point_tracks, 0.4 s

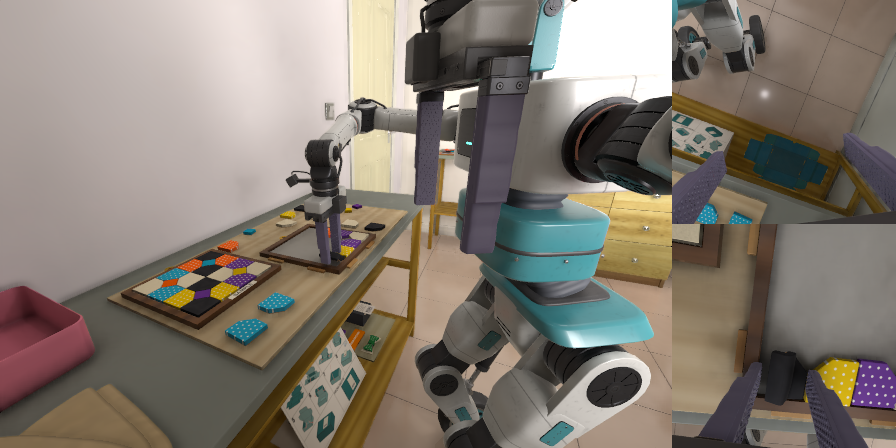R -13 76 781, 7 91 42, 46 -40 79, 49. L 113 -12 309, 4 94 35, 3 34 -94, 128. Base. Camera 1180, -4 -94 -34
0: (326.2, 209.6, 0.731)
1: (323.7, 258.7, 0.753)
2: (336.1, 246.0, 0.808)
10: (457.0, 83.1, 0.267)
11: (479.5, 239.3, 0.239)
12: (422.7, 193.0, 0.378)
base: (0.000, 0.000, 0.000)

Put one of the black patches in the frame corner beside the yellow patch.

0: (327.0, 206.7, 0.731)
1: (322.2, 257.5, 0.744)
2: (337.2, 243.5, 0.811)
10: (457.0, 83.1, 0.267)
11: (479.5, 239.2, 0.239)
12: (422.7, 192.9, 0.378)
